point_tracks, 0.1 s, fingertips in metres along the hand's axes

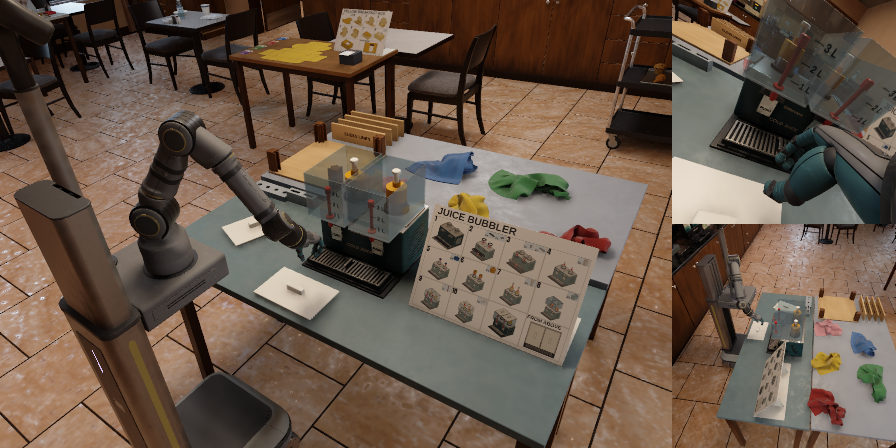R -79 89 1430, -6 70 71, 82 -37 44, 26, tips 12 20 105, 17 59 106, 3 59 105. Base. Camera 1005, -7 -83 -55
0: (308.7, 225.0, 1.345)
1: (300.8, 257.3, 1.420)
2: (314.2, 251.0, 1.440)
3 thumb: (0.012, 0.020, 0.105)
4 index: (0.017, 0.059, 0.106)
5 middle: (0.003, 0.059, 0.105)
base: (0.000, 0.000, 0.000)

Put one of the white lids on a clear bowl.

0: (305.9, 231.2, 1.353)
1: (297.4, 262.9, 1.428)
2: (310.1, 256.2, 1.450)
3 thumb: (0.012, 0.021, 0.105)
